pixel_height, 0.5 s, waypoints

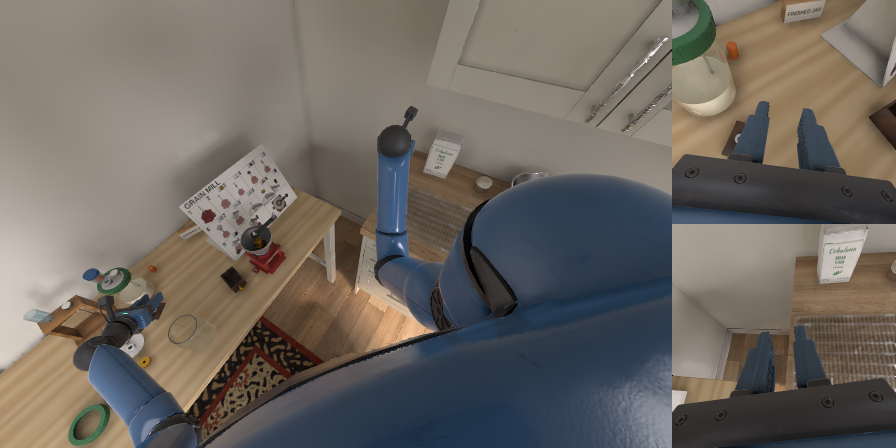R 192 479 629, 27 64 72, 94 0 -35, 23. L -617 773 246, -14 61 78, 99 2 16, 32. Base. Camera 893, -1 82 58, 100 1 0

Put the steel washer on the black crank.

R396149414 L143311073497477497500 B500500500
